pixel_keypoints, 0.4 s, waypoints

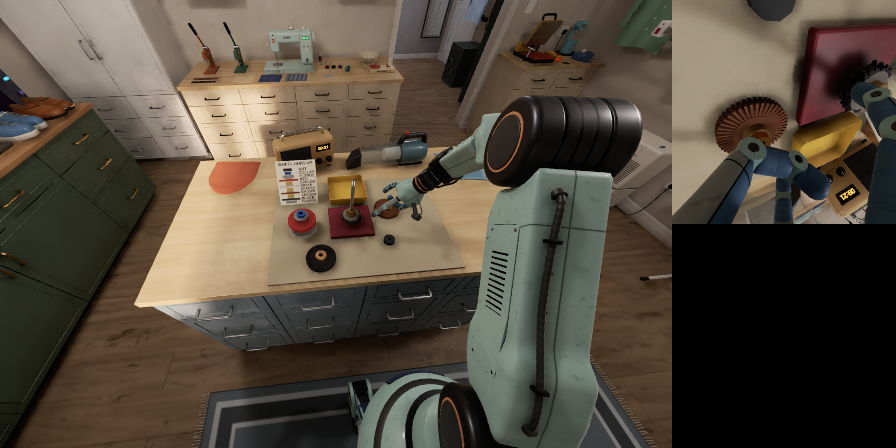R 188 -58 803, -44 39 81, -79 -59 -15, 102, tips 0 27 98, 65 37 147, -65 37 147. Base. Head -6 51. Camera 667, 0 -63 -78

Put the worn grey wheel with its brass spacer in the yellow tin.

R551461465543501469516471471t500499499i501500500m500500500 B500500500
